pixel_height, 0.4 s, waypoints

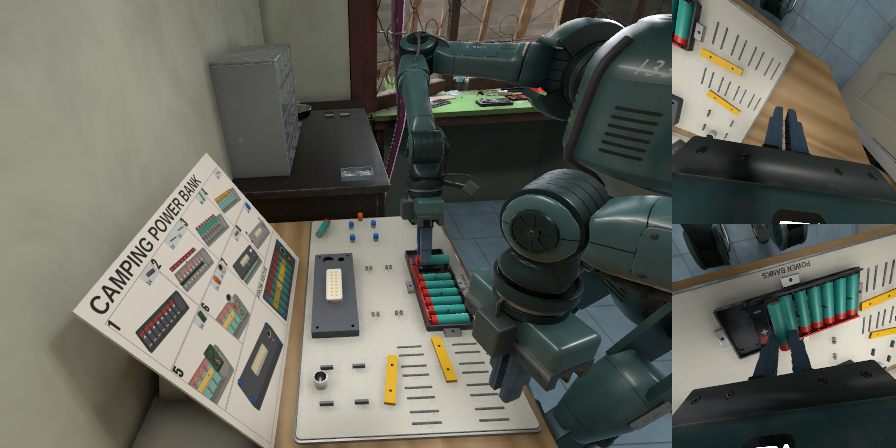R 152 439 591, 0 96 -28, 0 -28 -96, 17. L 163 360 248, 1 100 0, 33 0 -94, 6. Base. Camera 499, -3 52 85, 100 5 0

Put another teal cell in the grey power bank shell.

R423255055500498500483 L504383138500500500502 B500500500
